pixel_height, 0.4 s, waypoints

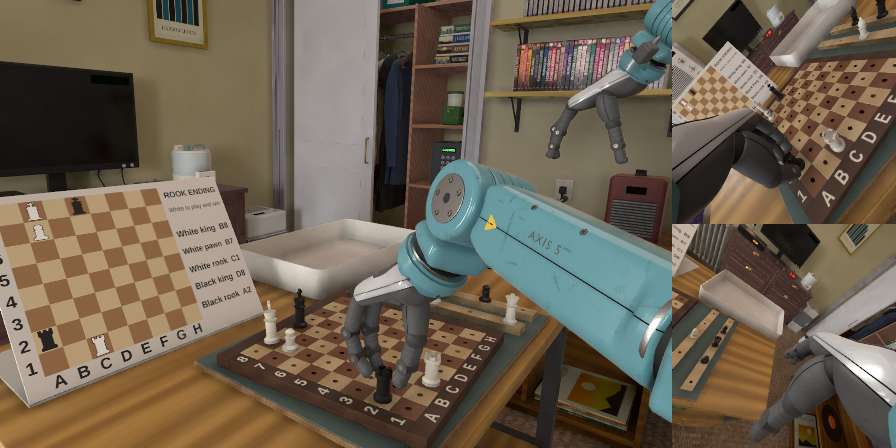R 417 49 795, 0 100 0, -53 0 85, 96, tips 15 -12 123, 21 106 124, 4 106 125. L 60 263 466, 0 100 0, 67 0 -74, 22, tips 15 -29 125, 21 -66 125, 4 -65 125. Base. Camera 325, 0 22 98, 100 -2 0

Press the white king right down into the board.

R584153275 L358328094500512500503t500502500i500499500m500498500 B500500500
